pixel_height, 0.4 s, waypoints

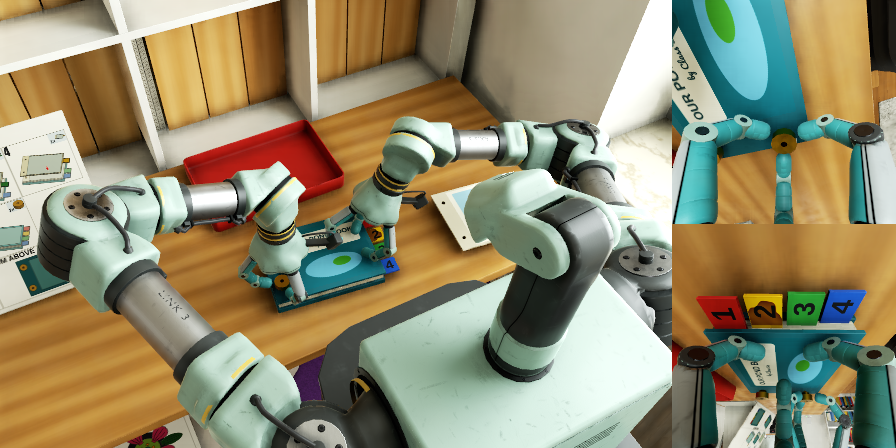R 31 937 717, -39 91 -13, -14 -20 -97, 46, tips 0 -31 133, 27 16 133, -27 15 133. L -90 938 627, 0 100 0, 57 0 -82, 34, tips 0 25 132, 22 -12 133, -22 -13 132. Base. Camera 977, 0 78 63, 100 0 0

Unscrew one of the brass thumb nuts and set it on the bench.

R351244037499500500504t500498502i501500500m500501500 L282284040500495500489t500495500i494503500m505503501 B500500500
